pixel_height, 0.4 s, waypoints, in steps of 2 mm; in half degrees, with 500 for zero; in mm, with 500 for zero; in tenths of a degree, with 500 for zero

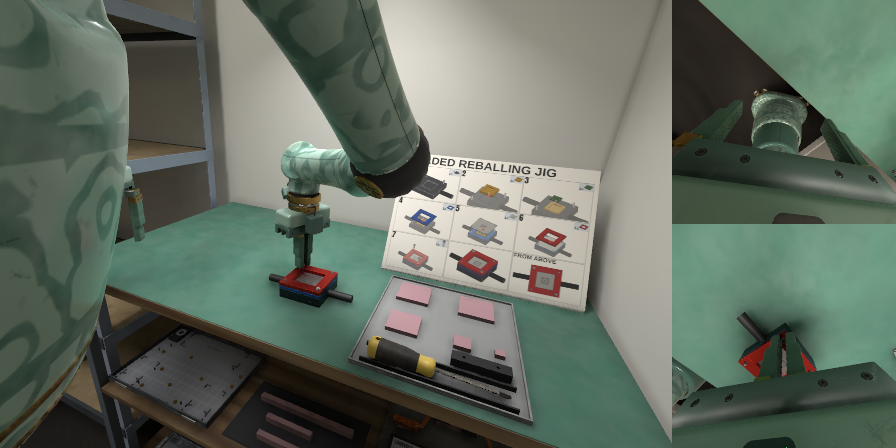R -57 323 636, 0 100 0, 71 0 70, 8. L -408 238 542, 0 100 0, 99 0 11, 110. Base. Camera 1190, 2 35 94, 100 -5 0

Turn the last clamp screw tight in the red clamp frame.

R302259434500610500492 L102232476 B500500500
